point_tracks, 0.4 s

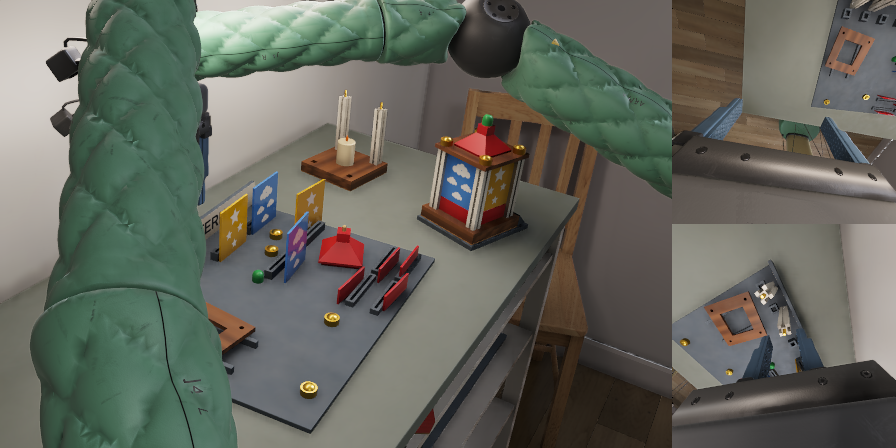R -287 -32 1097, -8 87 48, -78 -36 51, 35. L -175 -11 753, -8 87 48, 52 -38 77, 110. Base. Camera 709, 8 -87 -48
0: (125.4, 119.3, 1.040)
1: (142.1, 206.6, 1.083)
2: (116.8, 193.2, 1.111)
10: (148.1, 92.5, 0.695)
11: (196.8, 188.6, 0.803)
12: (101.3, 238.4, 0.703)
base: (0.000, 0.000, 0.000)

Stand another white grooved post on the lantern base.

0: (126.0, 127.3, 1.045)
1: (142.6, 213.8, 1.089)
2: (117.4, 200.2, 1.117)
10: (148.2, 92.5, 0.695)
11: (196.7, 188.8, 0.802)
12: (101.2, 238.4, 0.703)
